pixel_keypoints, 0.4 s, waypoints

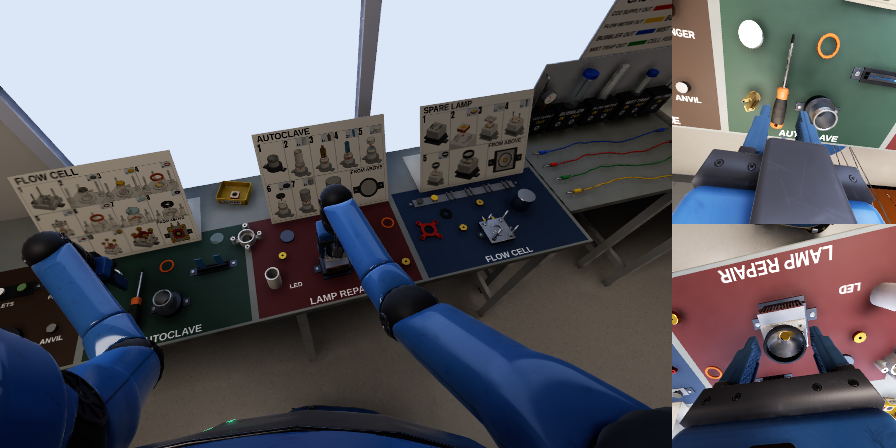R -2 72 931, 0 57 82, -97 20 -14, 70. L -576 161 836, -2 49 87, 98 -17 12, 39. Base. Camera 910, 0 -57 -82

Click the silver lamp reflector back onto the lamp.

R498485456 L248566500 B500500500
